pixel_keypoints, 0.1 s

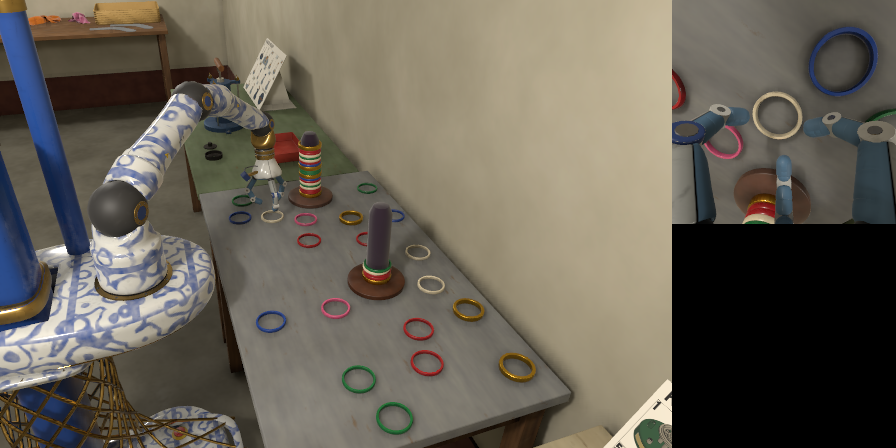R -207 -63 1629, 5 92 38, -40 -33 86, 60, tips 0 -50 141, 27 16 133, -27 16 133. Base. Camera 837, 2 -85 -52

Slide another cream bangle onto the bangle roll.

R430414500437475497430462502t500490504i501500500m500500501 B500500500
